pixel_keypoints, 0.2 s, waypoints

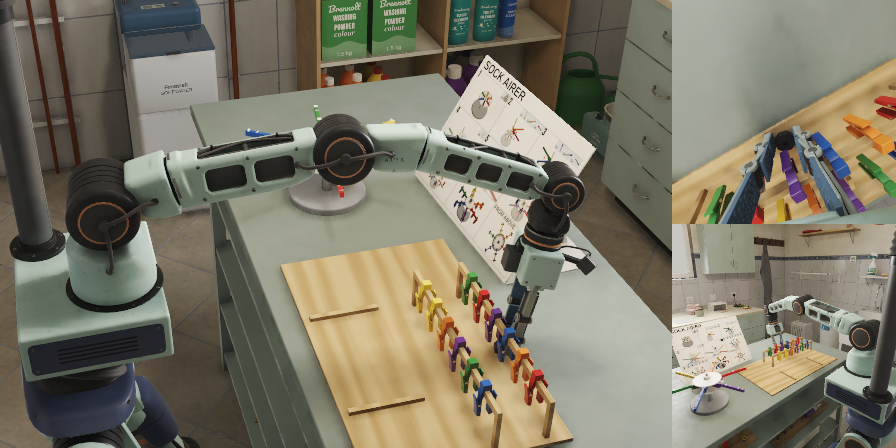R 293 191 1684, -20 89 41, 6 43 -90, 29. Base. Camera 1980, 0 -83 -55

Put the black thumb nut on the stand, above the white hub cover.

R696573499676660492678670507 B500500500
